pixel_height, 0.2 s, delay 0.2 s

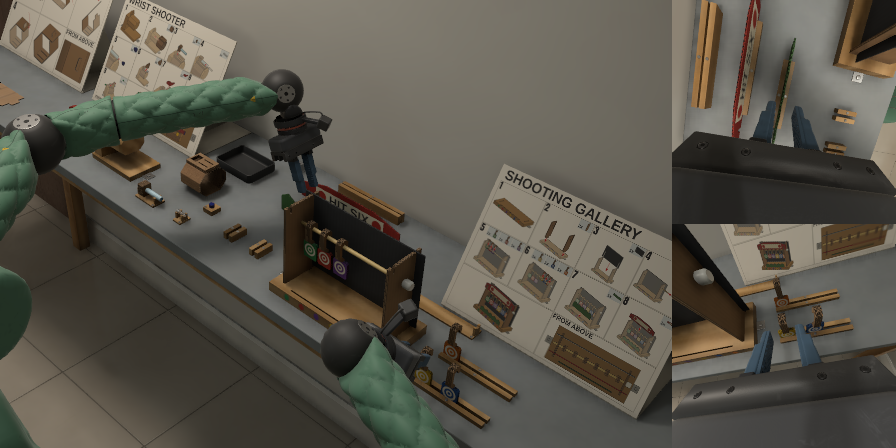R 174 1018 1049, 54 60 59, 74 -1 -68, 32. L -17 1021 1557, 27 93 -25, -68 0 -73, 24. Base. Camera 1124, 3 58 81, 100 -4 0

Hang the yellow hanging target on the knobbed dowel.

R411352106 L306183103 B500500500
